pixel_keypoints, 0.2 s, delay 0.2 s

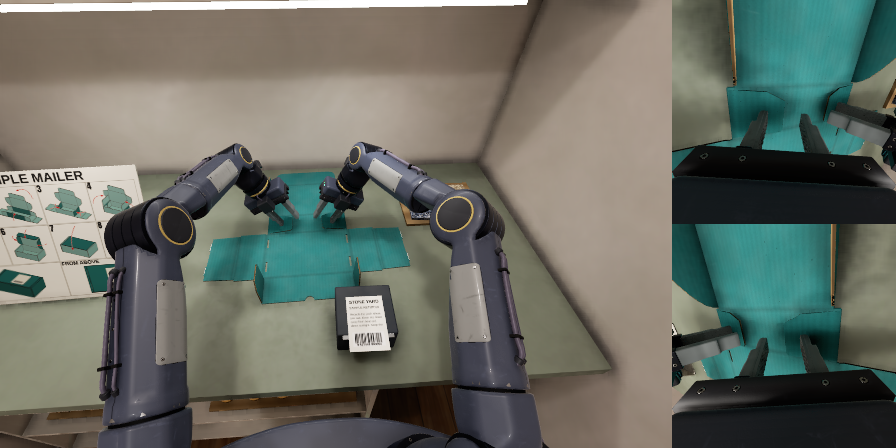R -31 -23 870, -47 60 65, 88 27 39, 42. L -138 -18 865, 47 58 67, 88 -38 -29, 42. Base. Head -4 46. Camera 1505, 0 -69 -72

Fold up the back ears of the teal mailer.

R521419423494468443519473437 L409425416442472435418481427 B500500500
